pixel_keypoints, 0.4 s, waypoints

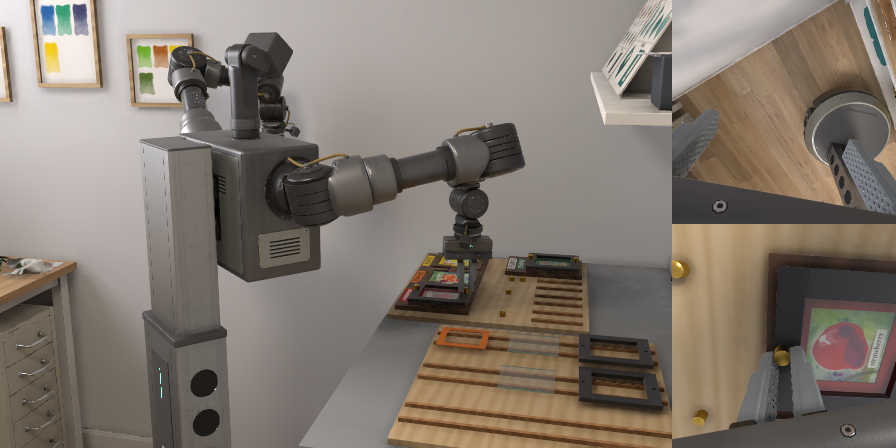R 312 149 1896, 1 97 23, -100 1 0, 13. L -182 -136 2361, 1 97 23, 52 19 -83, 110. Base. Camera 650, -1 -97 -23

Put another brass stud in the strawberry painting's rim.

R630519499638591500618592500 L437371500 B500500500
